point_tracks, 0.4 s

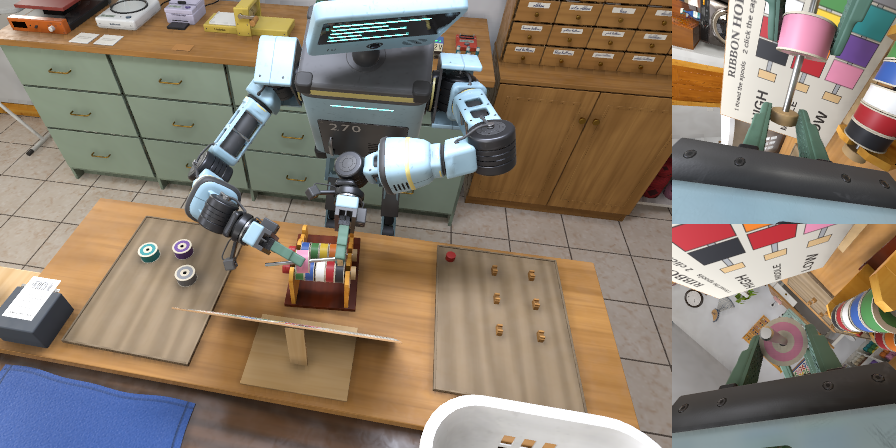R -79 80 953, 87 49 -8, 0 15 99, 51. L 9 70 954, -14 93 -33, 0 33 94, 30. Base. Camera 955, 0 -68 -73
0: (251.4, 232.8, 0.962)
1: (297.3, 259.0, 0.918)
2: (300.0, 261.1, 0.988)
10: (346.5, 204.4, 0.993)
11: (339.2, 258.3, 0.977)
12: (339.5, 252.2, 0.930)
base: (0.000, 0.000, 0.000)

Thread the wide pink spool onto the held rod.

0: (252.0, 233.0, 0.962)
1: (298.0, 259.5, 0.924)
2: (300.3, 261.2, 0.984)
10: (343.6, 204.0, 0.993)
11: (335.7, 256.0, 0.963)
12: (335.8, 253.5, 0.944)
